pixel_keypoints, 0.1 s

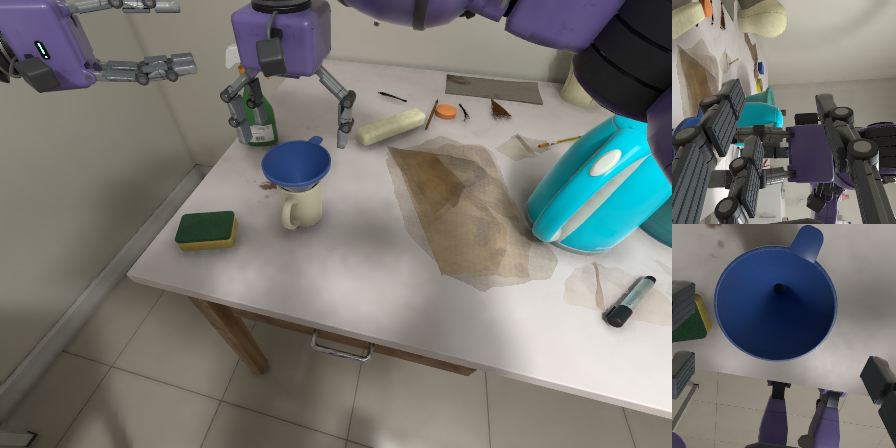R -58 -130 441, 0 65 76, 96 20 -17, 128. L -226 -257 402, 91 -26 32, 1 -75 -66, 54. Head 14 50. Camera 437, 0 -64 -77

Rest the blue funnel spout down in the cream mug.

R457191396418333421518355415 L232229500 E500499
